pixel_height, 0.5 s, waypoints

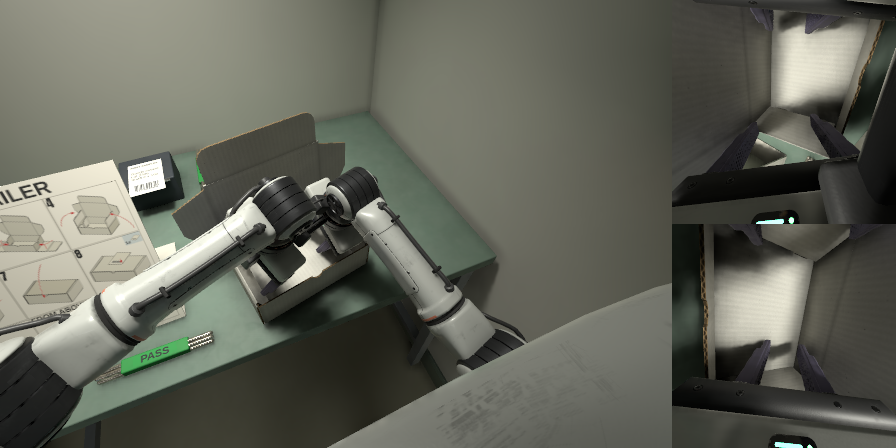R -45 554 435, -27 88 39, -50 -47 73, 50. L -164 515 330, -39 89 24, 66 46 -60, 96. Base. Head -24 50. Camera 582, 0 76 65, 100 0 0

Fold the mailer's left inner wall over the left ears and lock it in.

R315241006500500500502 L243277042495515502499 B500500500 E501500
